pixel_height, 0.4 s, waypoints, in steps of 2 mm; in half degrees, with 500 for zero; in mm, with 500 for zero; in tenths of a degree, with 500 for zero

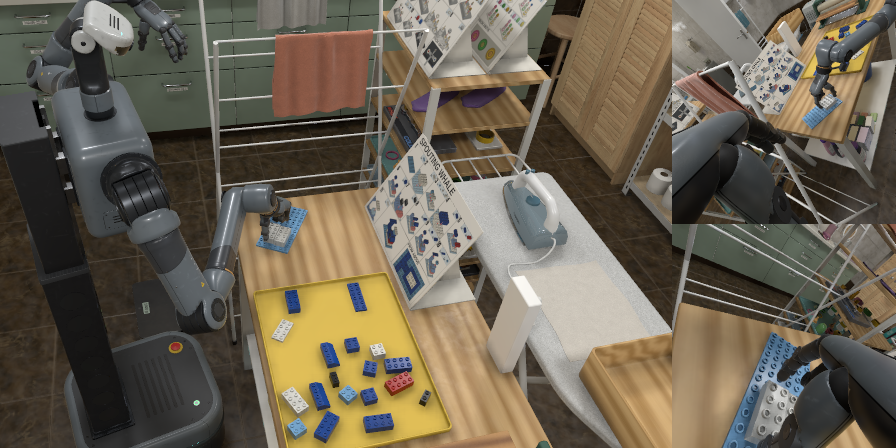R -92 1284 1358, 0 100 1, 40 -1 92, 44, tips 16 4 124, 27 84 125, 6 45 64, -14 43 56. L -435 925 1671, 0 100 0, -93 0 38, 96, tips 17 13 122, 29 -106 123, 6 -107 125, -18 -107 121. Base. Camera 2129, 5 68 73, 100 -7 0

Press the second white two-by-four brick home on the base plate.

R277215428502500499502t500501500i500505500m500499508r500498509 L159050602 B500500500
